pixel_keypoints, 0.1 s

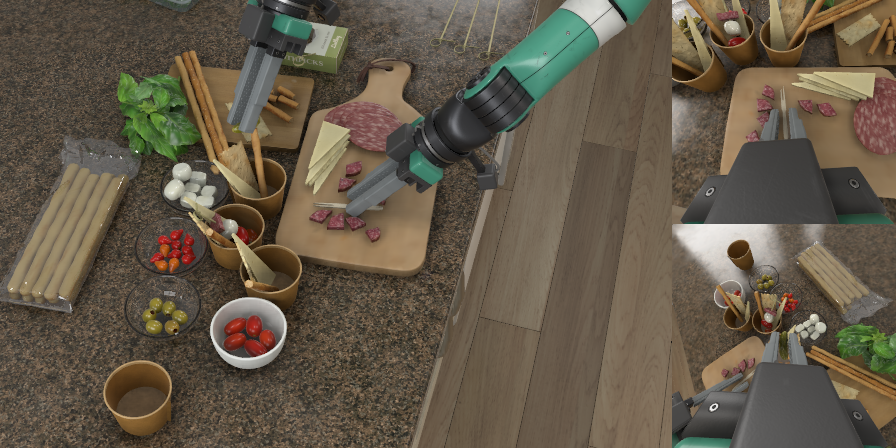R -113 -128 1279, -35 90 26, -65 -43 62, 14. L 27 -30 1346, -64 46 61, 8 -76 65, 14. Base. Camera 1945, 1 -65 -76

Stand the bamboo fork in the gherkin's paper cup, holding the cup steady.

R440202500414349501399335499 L585394501521451499519477502 B500500500
